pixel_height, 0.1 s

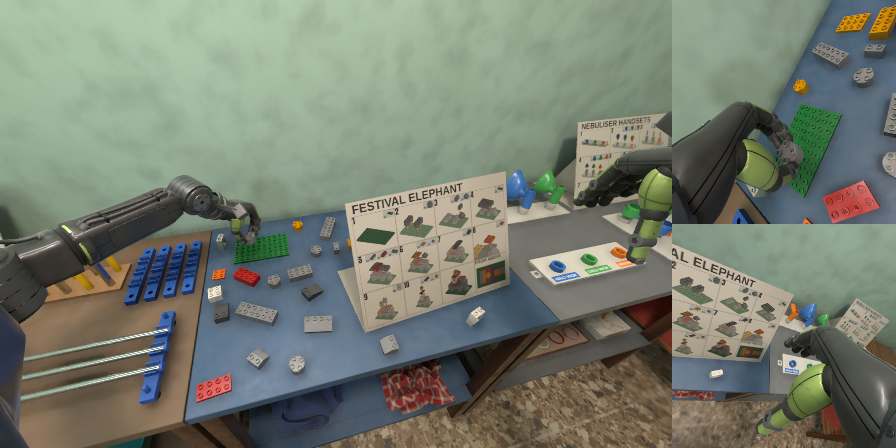R 376 242 287, 0 100 -1, 16 1 99, 96, tips 15 -12 123, 21 106 124, 4 106 125, -13 107 122, -28 104 102. L -238 506 547, 0 100 0, -38 0 -92, 24, tips 15 -28 124, 23 -68 125, 6 -68 125, -10 -43 56, -22 -42 51. Base. Camera 599, 0 65 76, 100 0 0

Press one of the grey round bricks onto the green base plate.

R608223356500500500500 L248234093500500500485t501482495i499511497m500510497r500501500l501501500 B503535465
